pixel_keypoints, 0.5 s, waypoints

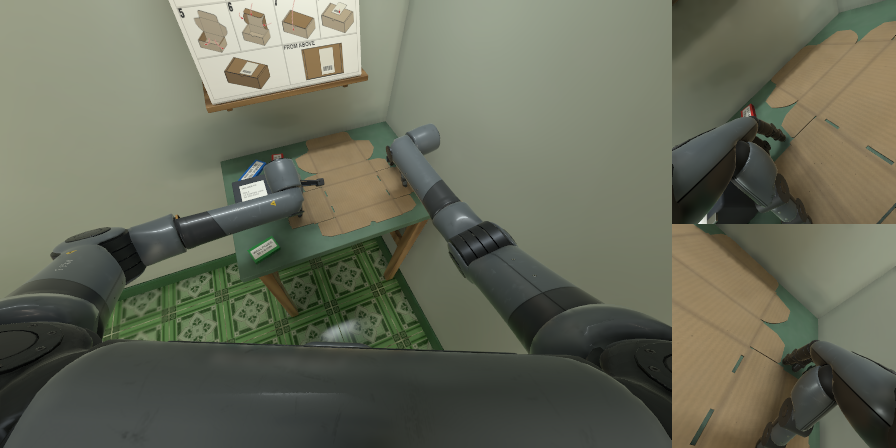R 229 -186 849, 14 59 79, -14 -78 61, 96, tips 17 -13 122, 29 106 123, 6 108 124, -18 107 121. L -125 -80 776, 3 61 79, 19 78 -60, 71, tips 17 13 122, 29 -105 123, 6 -44 75, -13 -40 67. Base. Head 2 58. Camera 1444, 0 -53 -85

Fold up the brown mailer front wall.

R567387487569446487559414488t500500500i500500500m500499500r500500500 L457430490465485495462458488t500500500i500500500m500500501r500500500 E499500
